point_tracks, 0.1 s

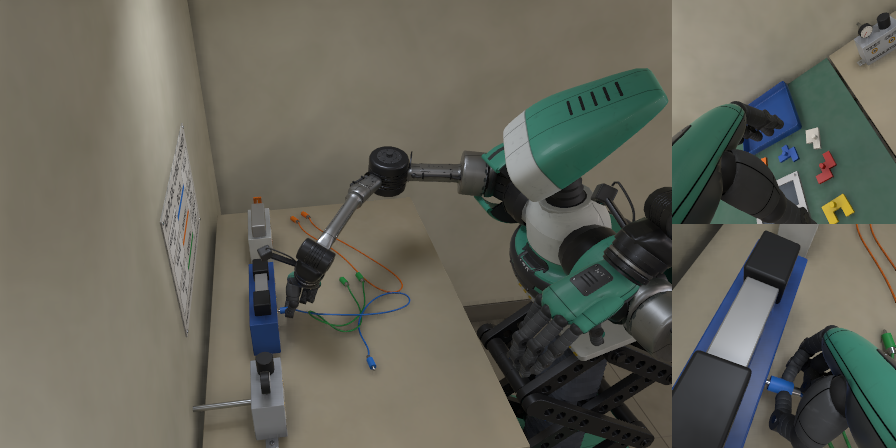R -111 206 1343, -26 92 30, -5 -32 95, 2, tips 17 35 106, 18 58 107, 6 45 64, -10 43 56, -22 42 51. L 290 160 769, 3 84 54, 97 -15 18, 96, tips 15 12 123, 21 -106 124, 4 -106 125, -13 -107 122, -28 -104 102. Base. Camera 939, -3 -84 -54
0: (299.2, 266.2, 1.306)
1: (286.4, 315.4, 1.332)
2: (286.7, 311.0, 1.353)
3: (0.017, 0.035, 0.106)
4: (0.018, 0.058, 0.107)
5: (0.006, 0.045, 0.064)
6: (-0.010, 0.043, 0.056)
7: (-0.022, 0.042, 0.051)
10: (573.6, 272.7, 0.704)
11: (595.5, 337.1, 0.780)
12: (515.4, 353.6, 0.759)
13: (0.015, 0.012, 0.123)
14: (0.021, -0.106, 0.124)
15: (0.004, -0.106, 0.125)
16: (-0.013, -0.107, 0.122)
17: (-0.028, -0.104, 0.102)
base: (0.000, 0.000, 0.000)

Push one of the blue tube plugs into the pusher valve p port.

0: (296.2, 266.1, 1.306)
1: (283.4, 315.1, 1.332)
2: (283.7, 311.0, 1.351)
3: (0.020, 0.054, 0.095)
4: (0.022, 0.040, 0.096)
5: (0.006, 0.045, 0.063)
10: (572.9, 272.8, 0.704)
11: (594.8, 337.2, 0.780)
12: (514.7, 353.8, 0.759)
